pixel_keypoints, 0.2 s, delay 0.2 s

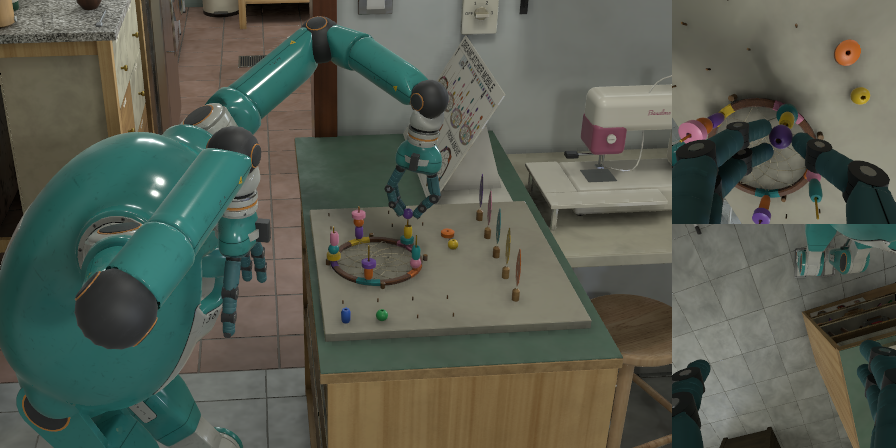R -138 109 1436, 0 88 47, 17 -46 87, 126, tips 0 -75 146, 12 74 147, -12 74 147. L 147 -30 1940, -12 87 48, 93 27 -26, 16, tips 0 16 146, 12 -19 147, -12 -17 146. Base. Camera 1826, -1 -88 -47

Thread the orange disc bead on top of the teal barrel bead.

R402502500 L598377511607463507577454512t500516500i500488500m500486500
